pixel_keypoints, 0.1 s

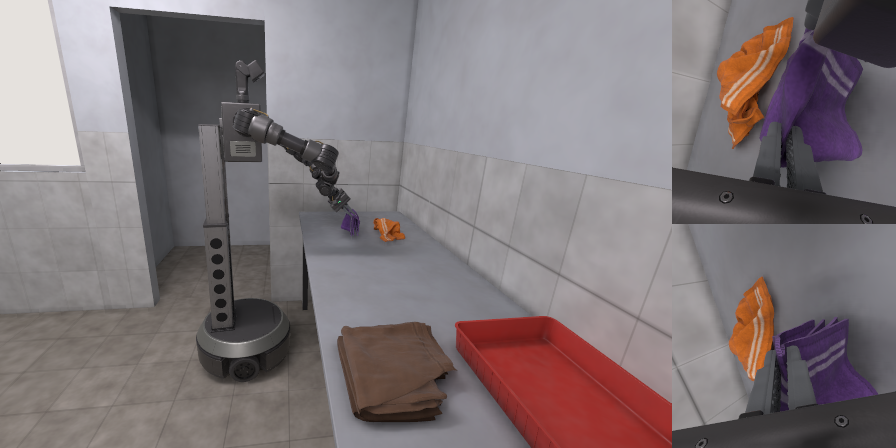R 90 -57 1809, 68 68 28, -72 69 8, 8. L 73 -91 1910, 70 71 10, -71 70 1, 8. Base. Camera 638, 4 -95 -30

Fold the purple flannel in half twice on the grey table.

R500461500515483500514484499 L497455500510476500512475500 B500500500
